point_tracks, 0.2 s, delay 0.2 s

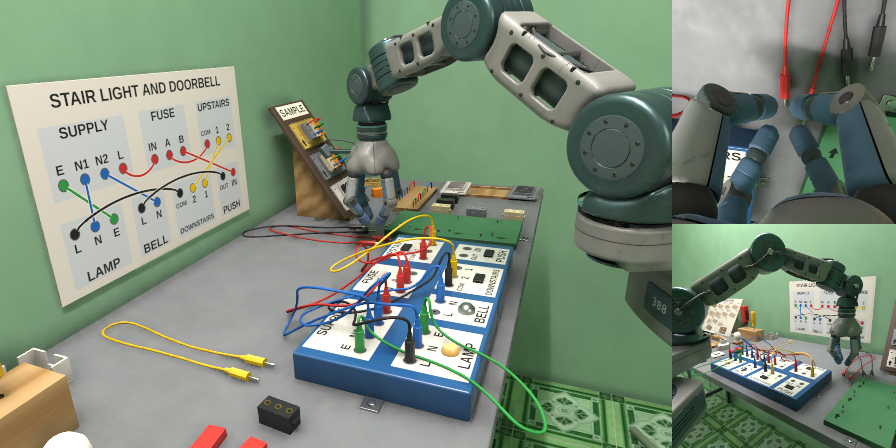R 78 -17 1030, 5 94 33, 86 -21 47, 23, tips 0 -21 157, 21 0 157, 0 21 157, -21 0 157. Base. Camera 396, -5 -94 -33
0: (371.6, 157.4, 0.991)
1: (364.4, 216.8, 1.020)
2: (381.5, 212.7, 1.040)
3: (0.000, -0.021, 0.157)
4: (0.021, 0.000, 0.157)
5: (0.000, 0.021, 0.157)
6: (-0.021, 0.000, 0.157)
base: (0.000, 0.000, 0.000)

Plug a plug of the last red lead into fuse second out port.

0: (371.6, 157.4, 0.991)
1: (367.1, 216.1, 1.023)
2: (378.8, 213.3, 1.037)
3: (0.000, -0.015, 0.156)
4: (0.013, 0.000, 0.154)
5: (0.000, 0.013, 0.154)
6: (-0.013, 0.000, 0.154)
